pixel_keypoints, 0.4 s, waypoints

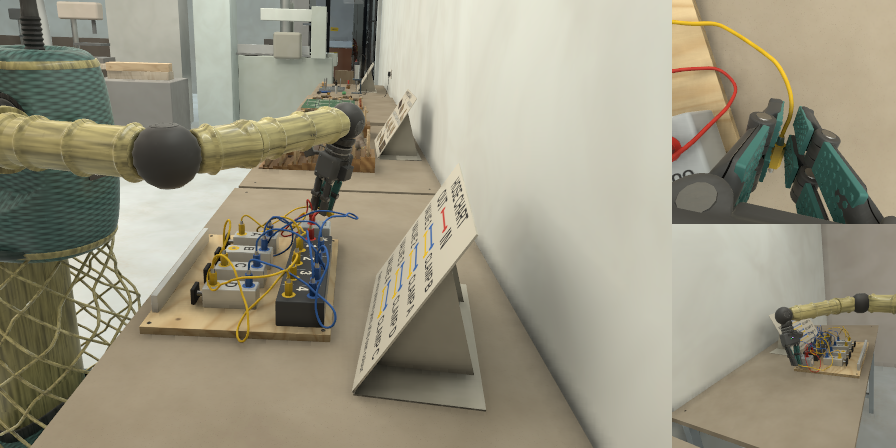R -36 -49 1399, -27 85 46, 56 -25 79, 13. Base. Camera 501, 3 -94 -33

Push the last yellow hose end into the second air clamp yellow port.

R494412467477466494487465484 B500500500
